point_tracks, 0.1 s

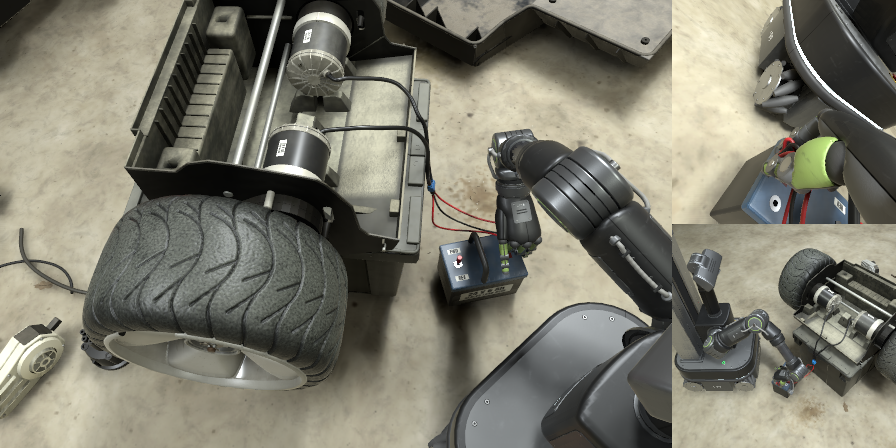R 366 41 1060, 6 47 88, 19 86 -48, 0, tips 27 44 113, 25 71 114, 6 50 63, -12 48 56, -37 112 79. Camera 1119, -10 -47 -88
0: (533.2, 214.0, 0.955)
1: (515.2, 238.9, 1.065)
2: (518.7, 247.7, 1.055)
3: (0.027, 0.044, 0.113)
4: (0.025, 0.071, 0.114)
5: (0.006, 0.050, 0.063)
6: (-0.012, 0.048, 0.056)
7: (-0.037, 0.112, 0.079)

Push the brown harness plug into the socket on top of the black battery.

0: (535.6, 213.7, 0.955)
1: (514.8, 239.3, 1.064)
2: (518.3, 248.0, 1.055)
3: (0.028, 0.066, 0.102)
4: (0.023, 0.057, 0.112)
6: (-0.012, 0.048, 0.057)
